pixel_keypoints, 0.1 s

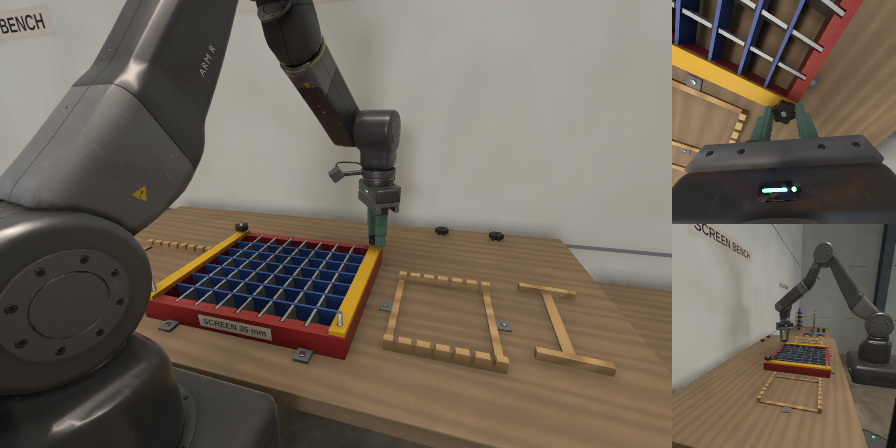R 88 30 692, 2 93 36, -26 -34 90, 32. Base. Camera 345, -2 -93 -36

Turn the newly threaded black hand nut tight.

R541438501538522522539516480 B500500500
